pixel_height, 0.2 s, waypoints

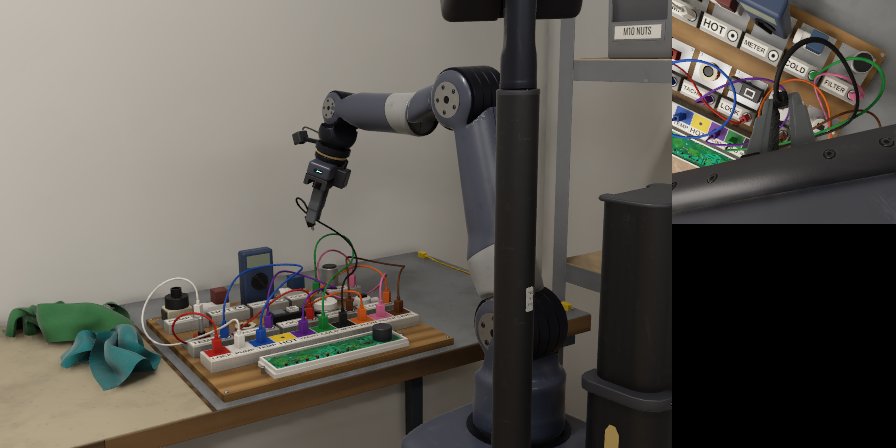R -55 331 1564, -30 95 12, 33 -2 94, 13. Base. Camera 547, -1 22 98, 100 3 0

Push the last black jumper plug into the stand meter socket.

R292232180504501515487
